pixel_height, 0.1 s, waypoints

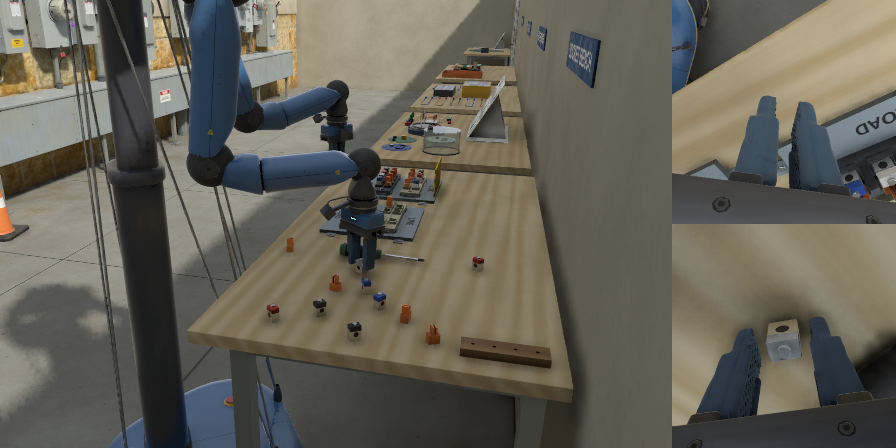R 60 536 1218, 0 100 0, -64 0 77, 38. L 4 467 1854, 0 100 1, 82 0 57, 14. Base. Camera 564, 0 34 94, 100 0 0

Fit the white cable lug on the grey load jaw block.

R360260028500500500462 L336161097500501500500 B500500500
